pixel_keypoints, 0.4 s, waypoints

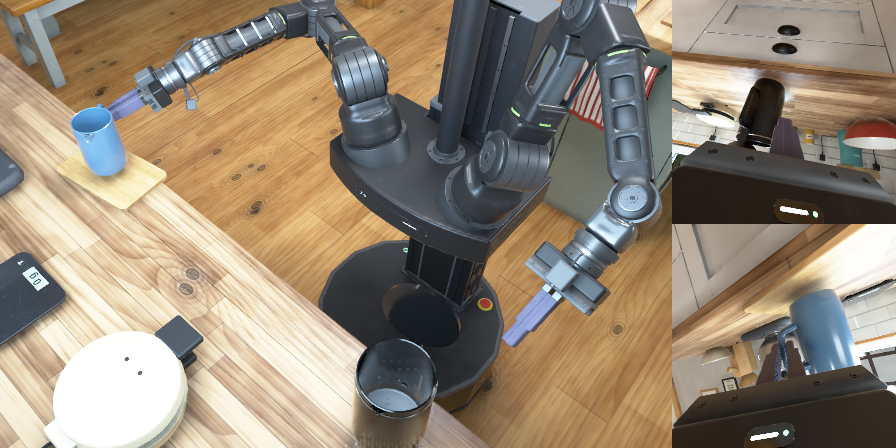R -519 -246 1374, -85 53 -5, 43 63 -65, 11. L 269 172 916, -61 77 19, 60 61 -51, 0. Camera 1900, 0 -64 -77

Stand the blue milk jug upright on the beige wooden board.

R319303506273340503275346508 L729579500680674500670660500
